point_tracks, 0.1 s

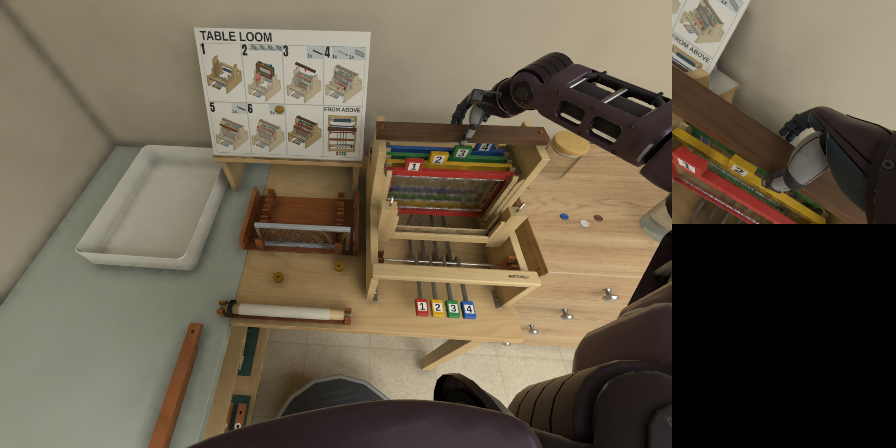R 274 -207 630, -17 52 84, 6 -84 53, 54, tips 12 6 104, 20 73 106, 6 72 105, -8 34 53, -18 33 48. Base. Head -10 56. Camera 1486, 0 -56 -83
0: (493.8, 77.7, 0.529)
1: (462.3, 140.8, 0.610)
2: (456.5, 118.3, 0.650)
3: (0.012, 0.006, 0.104)
4: (0.020, 0.073, 0.106)
5: (0.006, 0.072, 0.105)
6: (-0.008, 0.034, 0.053)
7: (-0.018, 0.033, 0.048)
base: (0.000, 0.000, 0.000)
head: (-0.172, 0.975)

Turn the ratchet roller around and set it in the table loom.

0: (496.8, 70.9, 0.518)
1: (464.2, 136.1, 0.599)
2: (458.2, 113.4, 0.638)
4: (0.020, 0.074, 0.106)
6: (-0.008, 0.034, 0.054)
